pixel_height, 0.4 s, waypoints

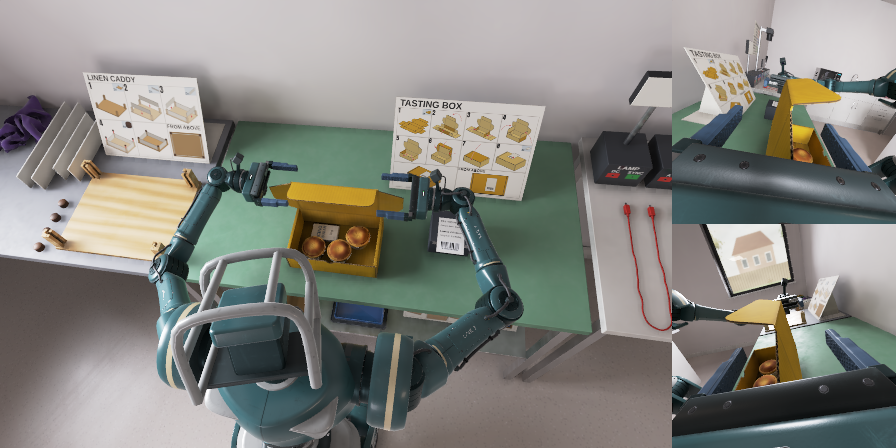R 36 1006 666, -99 0 17, 17 0 99, 110. L -229 1001 713, 98 -2 -18, -17 0 -98, 110. Base. Camera 1220, -8 86 50, 100 9 0

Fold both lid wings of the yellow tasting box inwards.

R369201224494500502500 L295192229493501502500 B500500500
